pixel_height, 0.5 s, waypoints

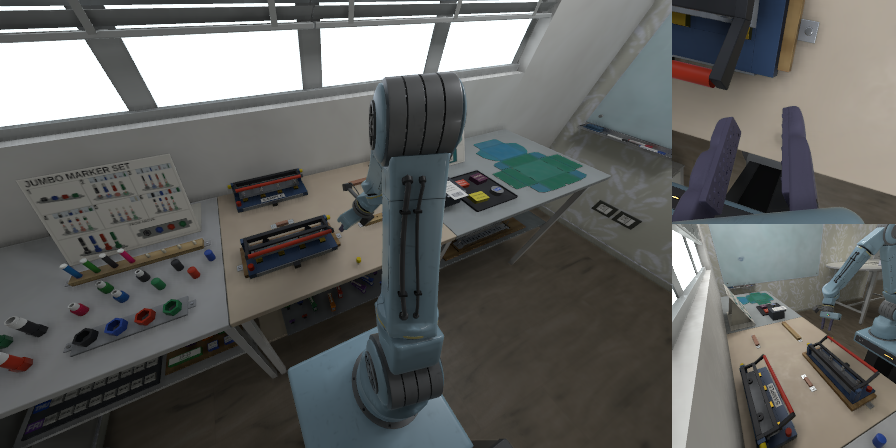R 46 539 525, -37 91 20, 69 12 72, 32. Head -23 46. Camera 669, 0 72 70, 100 0 0

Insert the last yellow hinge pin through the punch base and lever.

R355230127515426540500 E500500
